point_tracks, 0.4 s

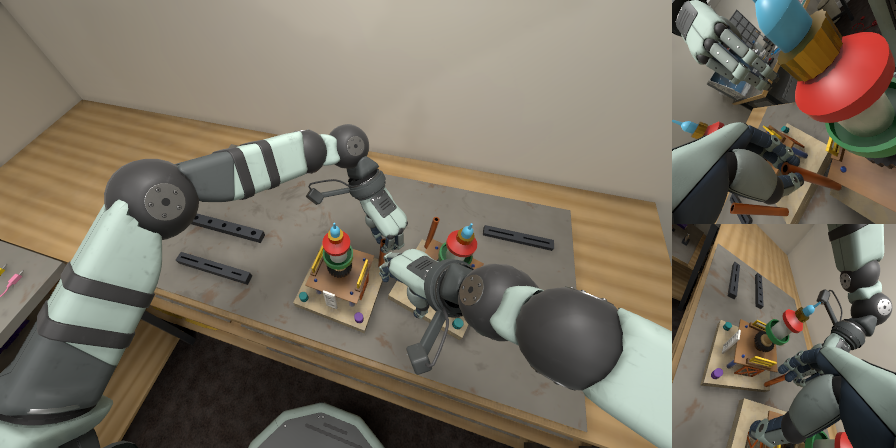R 104 107 487, 7 55 83, -51 -70 50, 59, tips 12 4 104, 20 75 105, 5 75 105, -8 34 56. L 92 37 605, 11 56 82, -65 -58 49, 5, tips 12 -30 104, 20 -47 105, 5 -47 105, -8 -37 47. Base. Camera 675, -7 -55 -83
0: (413.2, 256.6, 0.387)
1: (418.6, 313.5, 0.467)
2: (387.1, 272.3, 0.507)
3: (0.012, 0.004, 0.104)
4: (0.020, 0.075, 0.105)
5: (0.005, 0.075, 0.105)
6: (-0.008, 0.034, 0.056)
10: (383.4, 203.9, 0.507)
11: (378.0, 238.2, 0.611)
12: (387.2, 246.1, 0.599)
13: (0.012, -0.030, 0.104)
14: (0.020, -0.047, 0.105)
15: (0.005, -0.047, 0.105)
16: (-0.008, -0.037, 0.047)
base: (0.000, 0.000, 0.000)

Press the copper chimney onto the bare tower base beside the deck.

0: (413.2, 256.6, 0.387)
1: (418.7, 313.6, 0.467)
2: (387.1, 272.2, 0.507)
6: (-0.008, 0.034, 0.055)
10: (383.2, 204.7, 0.508)
11: (378.7, 239.5, 0.611)
12: (386.2, 245.9, 0.601)
13: (0.013, -0.041, 0.100)
14: (0.019, -0.041, 0.103)
15: (0.004, -0.041, 0.102)
